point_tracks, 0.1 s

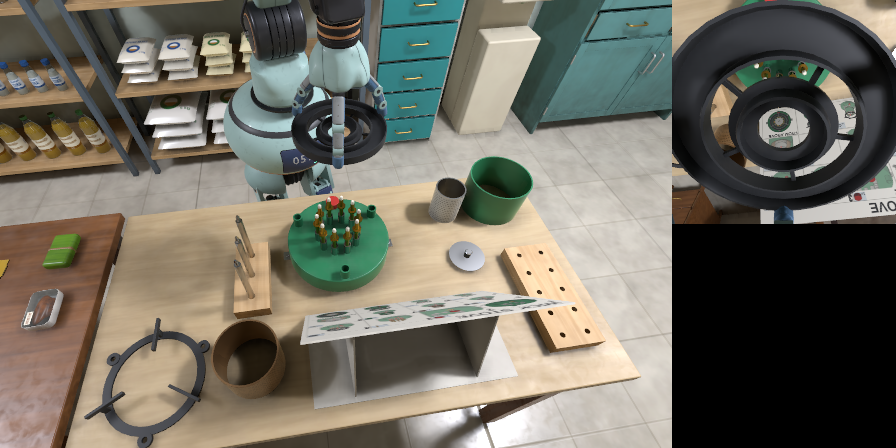R 6 -168 607, 1 60 80, 86 41 -32, 142, tips 0 -88 143, 76 44 143, -76 44 143. Base. Camera 766, -1 -61 -80
0: (337.9, 58.4, 0.511)
1: (299.8, 111.8, 0.633)
2: (380.1, 141.6, 0.581)
3: (0.000, -0.088, 0.143)
4: (0.076, 0.044, 0.143)
5: (-0.076, 0.044, 0.143)
base: (0.000, 0.000, 0.000)

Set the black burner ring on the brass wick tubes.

0: (337.8, 46.7, 0.498)
1: (298.9, 103.6, 0.619)
2: (381.1, 133.3, 0.567)
3: (0.000, -0.073, 0.148)
4: (0.053, 0.031, 0.151)
5: (-0.052, 0.030, 0.151)
